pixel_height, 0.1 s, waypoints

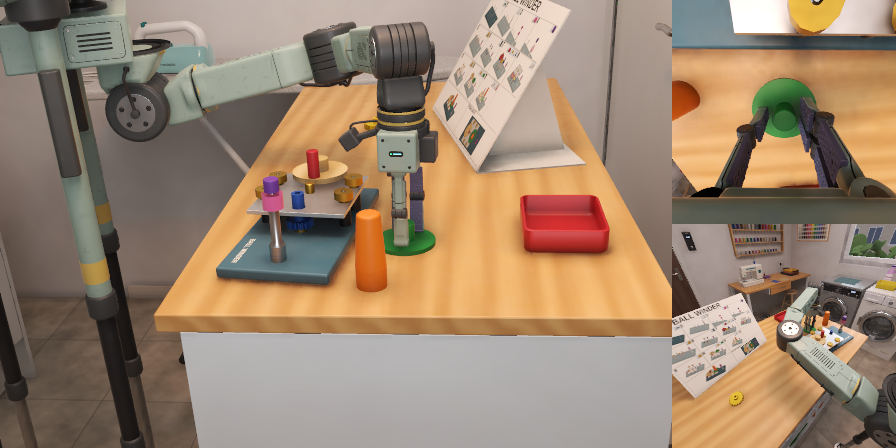R 68 447 1014, 0 100 0, 26 0 97, 40. Base. Camera 473, -3 40 92, 100 6 0

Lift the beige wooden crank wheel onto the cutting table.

R404225027500499500502 B500500500
